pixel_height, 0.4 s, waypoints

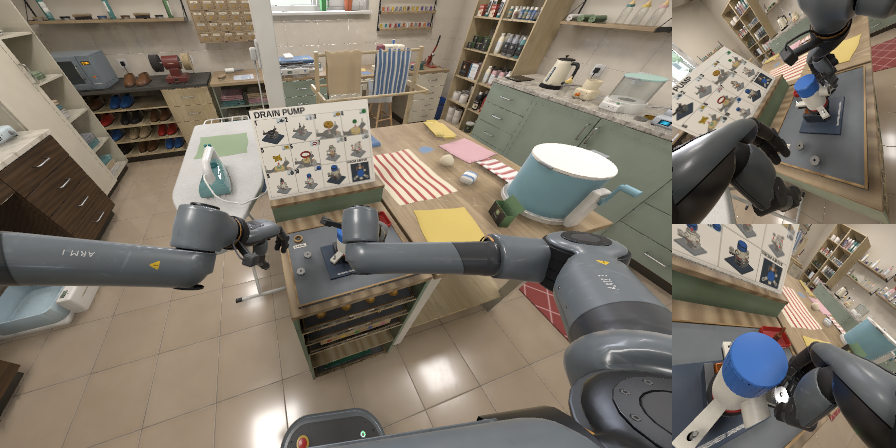R 91 518 412, 0 100 0, 55 0 84, 17, tips 11 30 123, 25 65 124, 6 61 124, -13 42 56. L -158 458 338, 0 100 0, -45 0 -89, 42, tips 17 -17 123, 26 -76 124, 6 -76 124, -13 -40 67. Base. Head -6 46. Camera 620, 0 71 70, 100 0 0

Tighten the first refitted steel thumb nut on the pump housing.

R366246102500500500516t504491500i501508500m500511500r500499505 L272255162500500500501t500500500i500500500m500500500r500500499 B500500500 E499500
